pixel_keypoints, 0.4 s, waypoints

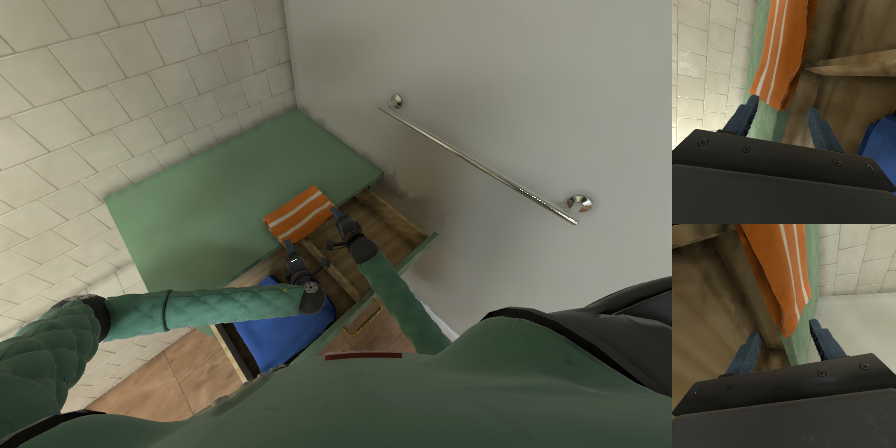R 1 -21 944, -41 -52 75, -23 -74 -64, 68. L -148 89 871, -37 -55 75, 22 73 64, 68. Base. Camera 1606, 0 -56 -83

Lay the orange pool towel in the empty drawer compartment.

R507504527496492523491465525 L460557530455536526447510528 B500500500
